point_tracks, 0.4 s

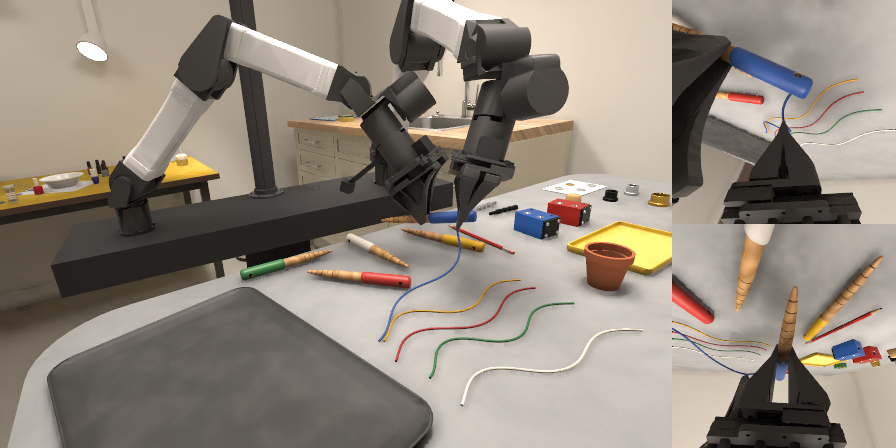R 154 -13 685, 60 80 2, 53 -42 74, 15. L 190 -4 585, -26 96 7, 95 27 -18, 0. Camera 312, -6 -94 -34
0: (380.3, 162.3, 0.682)
1: (416.9, 219.8, 0.672)
2: (423.9, 211.9, 0.698)
10: (480.9, 144.2, 0.577)
11: (465.1, 222.3, 0.584)
12: (452.0, 218.9, 0.587)

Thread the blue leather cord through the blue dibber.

0: (380.5, 160.9, 0.682)
1: (417.6, 217.8, 0.673)
2: (423.6, 211.1, 0.695)
